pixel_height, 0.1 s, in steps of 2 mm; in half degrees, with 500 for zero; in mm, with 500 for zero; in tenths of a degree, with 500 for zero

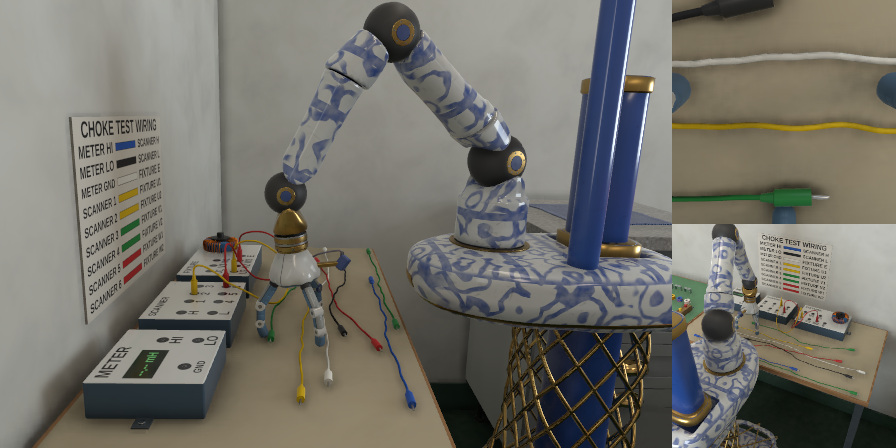R -55 387 884, 12 99 1, -46 7 -89, 120, tips 0 -68 147, 59 34 147, -59 34 147. Base. Camera 1210, 1 21 98, 100 -3 0

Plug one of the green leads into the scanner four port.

R298323414500500500501t500499500i500500500m500500500 B500500500
